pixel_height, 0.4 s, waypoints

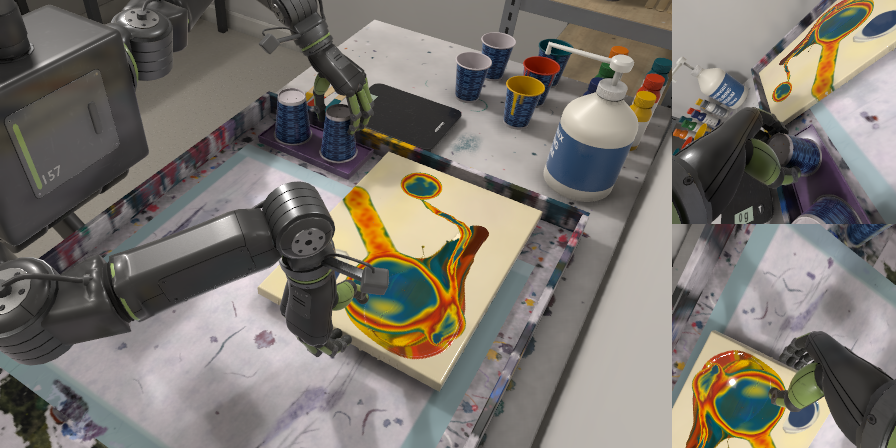R 34 658 501, 50 70 51, -42 71 -56, 45, tips 15 17 124, 21 77 125, 4 76 125, -12 78 122, -27 80 109. L 18 651 955, 0 100 0, -84 0 54, 53, tips 16 -12 125, 21 -79 126, 4 -81 126, -12 -75 122, -27 -90 109. Base. Camera 738, 1 69 72, 100 -2 0

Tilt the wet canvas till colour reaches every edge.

R352334042500500500501t500500500i500500500m500500500r500500500l500500500 L338100131500500500518t499508500i500489500m500491499r500485500l500498499 B500501500
